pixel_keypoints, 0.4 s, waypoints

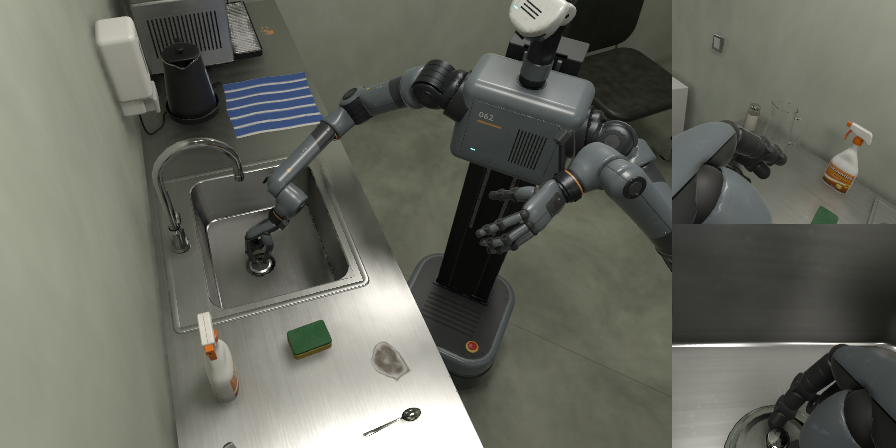R -232 105 1627, -1 92 40, -98 -8 16, 6, tips 17 30 123, 25 61 125, 6 45 64, -14 43 57. L 305 -17 1060, -77 16 62, 34 -71 61, 96, tips 17 13 122, 29 -106 124, 6 -107 125, -18 -107 121. Camera 2092, 1 -63 -77

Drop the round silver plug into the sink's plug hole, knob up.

R421496500428551499418550500t500497500i500503500m500500500r500500500 L714469500
